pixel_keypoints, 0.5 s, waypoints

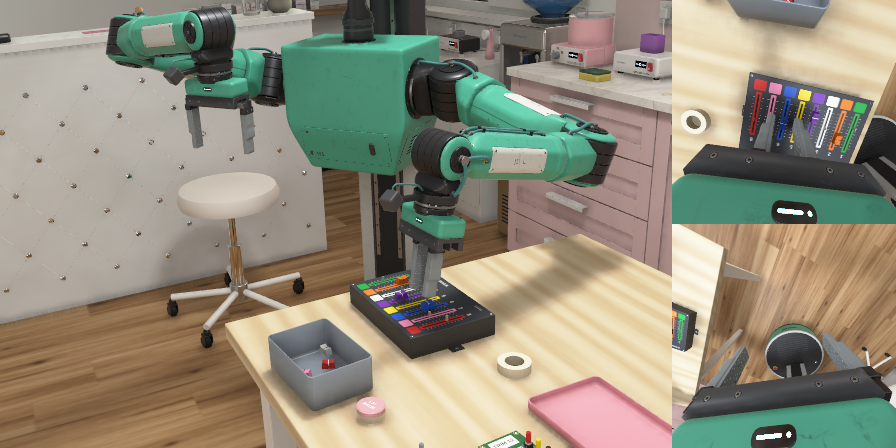R -210 -149 1440, 6 93 36, -86 -14 50, 110. L 136 96 1214, -10 96 27, -45 -28 85, 27. Camera 1414, -6 -93 -36

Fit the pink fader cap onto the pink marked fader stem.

R379283500414384500360375500 L517501447498617432526626444
